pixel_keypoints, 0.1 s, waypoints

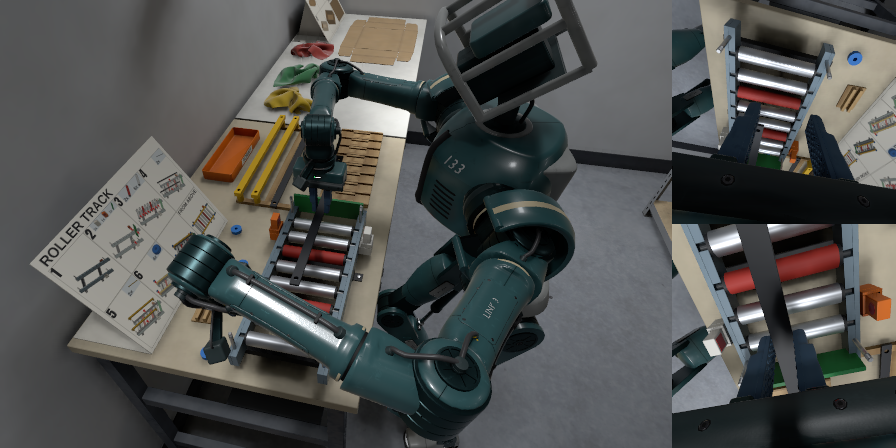R -35 -42 999, 0 70 71, -98 -16 15, 19. L -140 141 684, 8 44 90, -98 -14 16, 45. Base. Camera 843, 0 -71 -70

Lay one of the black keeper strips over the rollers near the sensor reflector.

R492432451498496456486492454 L390596500394624500432634500 B500500500
